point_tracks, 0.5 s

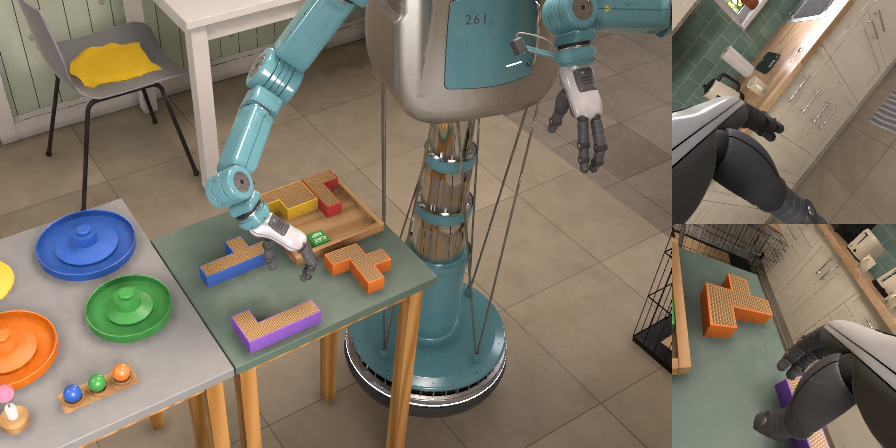R -94 88 1658, 0 75 66, 96 19 -21, 53, tips 15 13 124, 21 81 125, 4 81 126. L 398 -133 1413, -1 75 66, -31 -63 71, 96, tips 15 12 123, 21 -106 124, 4 -106 125. Base. Camera 1237, 1 -75 -66
0: (285.7, 222.0, 1.578)
1: (270.7, 263.5, 1.665)
2: (305.1, 270.8, 1.650)
3: (0.015, 0.013, 0.124)
4: (0.021, 0.081, 0.125)
5: (0.004, 0.081, 0.126)
10: (583.8, 83.9, 1.334)
11: (552.0, 126.1, 1.454)
12: (586.9, 164.5, 1.372)
13: (0.015, 0.012, 0.123)
14: (0.021, -0.106, 0.124)
15: (0.004, -0.106, 0.125)
base: (0.000, 0.000, 0.000)

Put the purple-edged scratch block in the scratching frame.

0: (274.3, 262.3, 1.514)
1: (266.0, 296.2, 1.614)
2: (285.9, 319.3, 1.570)
5: (0.004, 0.080, 0.126)
10: (583.9, 84.0, 1.334)
11: (552.0, 126.2, 1.454)
12: (586.9, 164.6, 1.372)
